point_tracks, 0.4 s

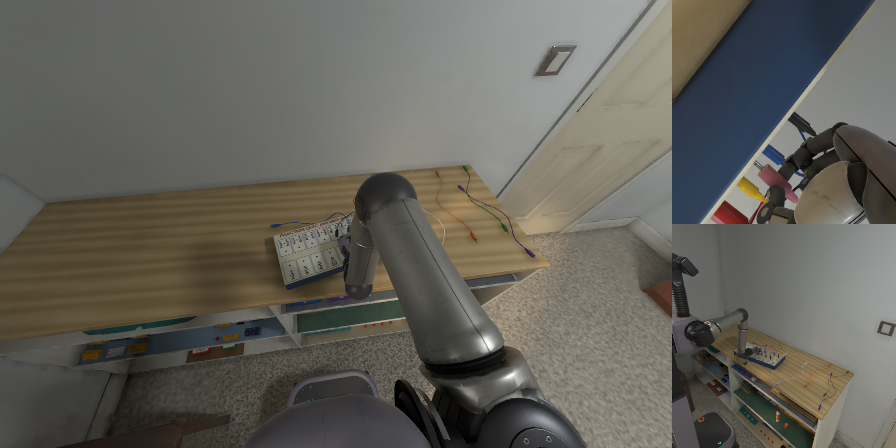R 68 42 729, 53 -46 71, -83 -44 34, 1, tips 15 29 90, 16 47 91, 6 37 53, -8 36 47. Base. Head -8 52. Camera 674, 0 -61 -79
0: (336.4, 256.8, 0.644)
1: (358.7, 237.3, 0.725)
2: (353.2, 234.4, 0.732)
3: (0.015, 0.029, 0.090)
4: (0.016, 0.047, 0.091)
5: (0.006, 0.037, 0.053)
6: (-0.008, 0.036, 0.047)
base: (0.000, 0.000, 0.000)
head: (-0.140, 0.909)

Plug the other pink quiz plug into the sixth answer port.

0: (336.1, 257.5, 0.642)
1: (358.3, 238.4, 0.725)
2: (352.9, 235.6, 0.732)
3: (0.017, 0.044, 0.082)
4: (0.019, 0.031, 0.080)
6: (-0.008, 0.035, 0.047)
